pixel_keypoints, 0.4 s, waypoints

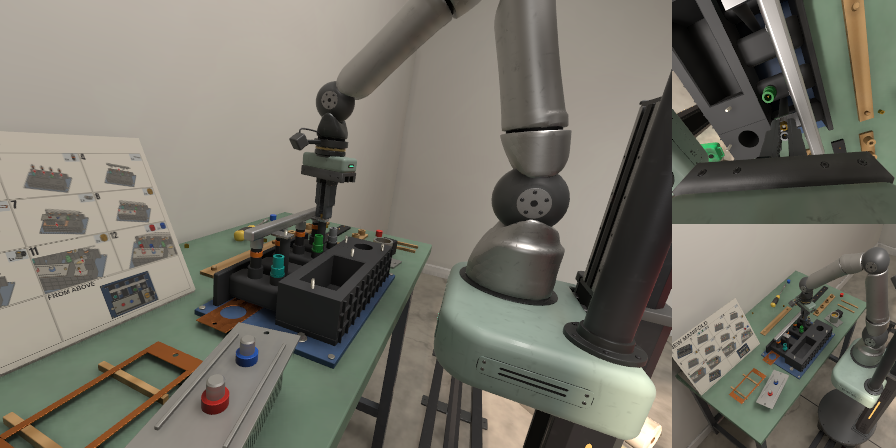R -26 -26 708, -11 96 26, -78 -25 58, 9. Base. Camera 311, 12 -96 -26

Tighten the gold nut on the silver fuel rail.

R493397500490482503484479497 B500500500
